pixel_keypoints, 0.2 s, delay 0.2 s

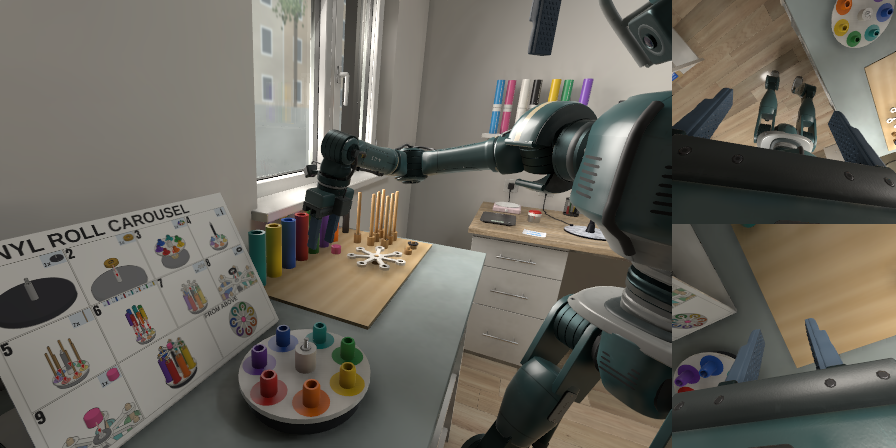R -33 35 786, -20 90 39, 61 -20 77, 48. L 213 -155 278, -4 96 29, -32 -28 90, 110. Base. Camera 426, 4 -96 -29

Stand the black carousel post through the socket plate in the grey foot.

R498435614477503626498497610 L812067500 B500500500
